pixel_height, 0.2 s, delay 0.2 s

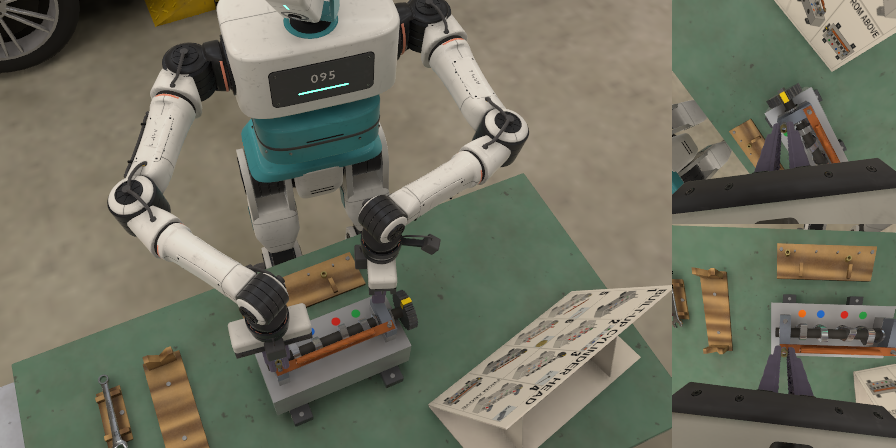R -131 1153 441, -1 100 0, 96 1 28, 12. L 55 1155 580, 0 100 -1, 3 -1 -100, 12. Base. Camera 1342, -2 84 54, 100 2 0

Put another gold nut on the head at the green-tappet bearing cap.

R278362184499500499488 L377293183501500500488 B500500500
